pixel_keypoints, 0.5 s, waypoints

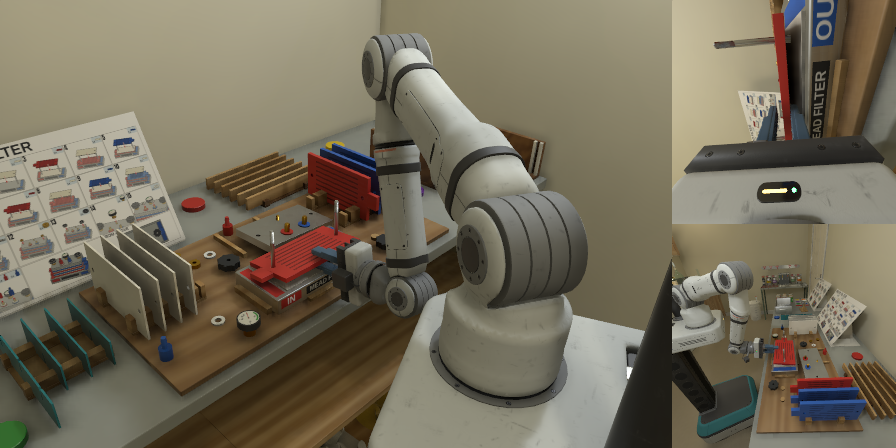R -31 66 1135, -71 -23 67, 9 91 41, 18. Base. Camera 703, 1 -86 -50

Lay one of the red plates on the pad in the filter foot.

R530575466478544467481566465 B500500500
